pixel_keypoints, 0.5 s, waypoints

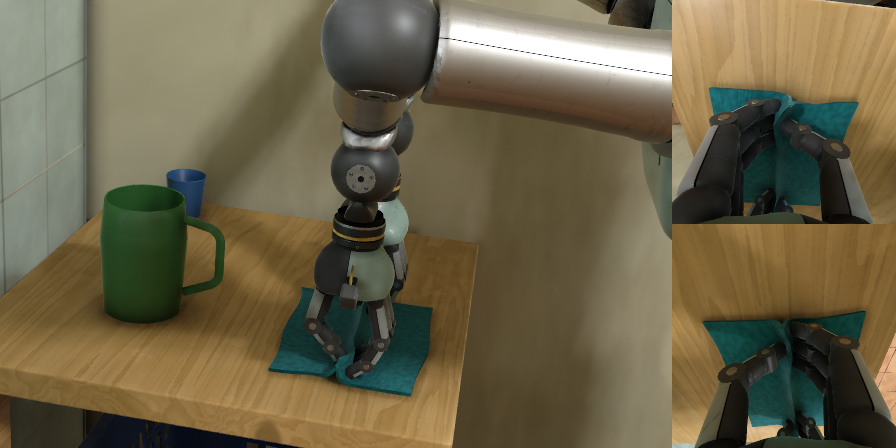R 38 97 1397, -9 93 36, 98 15 -12, 4, tips 0 -5 142, 23 14 146, 0 16 147, -23 14 146. L 11 156 1239, -9 93 36, -98 -15 12, 3, tips 0 5 142, 23 -12 145, 0 -16 147, -23 -14 145. Camera 615, 9 -93 -36

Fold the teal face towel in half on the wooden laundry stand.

R539412492518535494532540493t500508496i500499499m500498500r500500500 L504473495481610496497616495t500493497i500501500m500502500r500502499
